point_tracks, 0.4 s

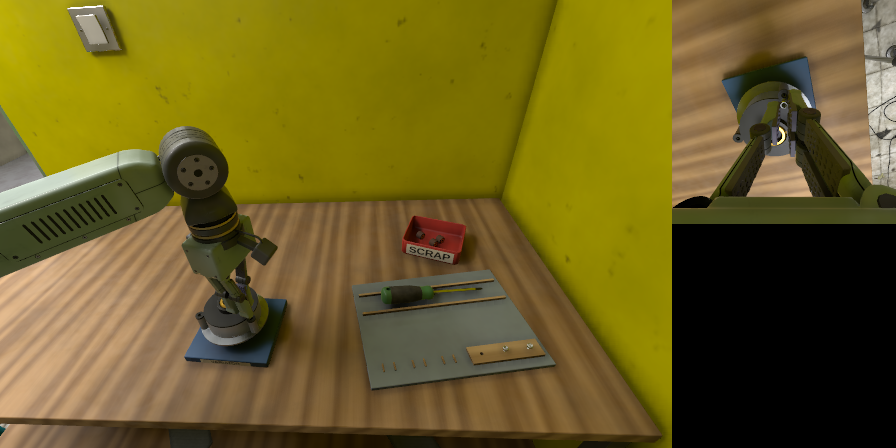R -152 126 520, 6 81 59, -37 56 -74, 7. Base. Camera 511, -6 -81 -58
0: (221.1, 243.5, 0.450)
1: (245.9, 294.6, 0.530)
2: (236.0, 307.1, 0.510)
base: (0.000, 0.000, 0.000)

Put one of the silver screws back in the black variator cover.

0: (221.9, 245.7, 0.451)
1: (245.3, 297.9, 0.529)
2: (238.0, 307.3, 0.514)
